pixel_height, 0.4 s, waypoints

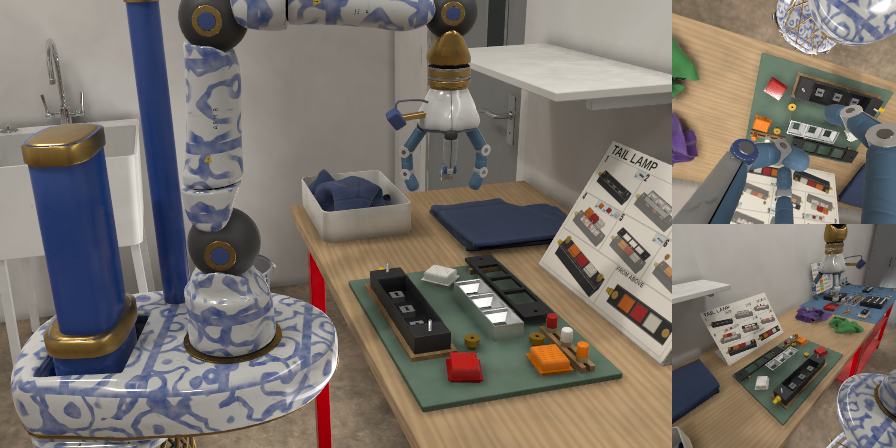R 153 348 1036, 0 100 0, 2 0 100, 66, tips 0 17 122, 46 27 147, -46 27 147. Base. Camera 676, -1 36 93, 100 3 0

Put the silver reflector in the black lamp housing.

R457218254500548500500t500501499i500500500m500500500 B500500500
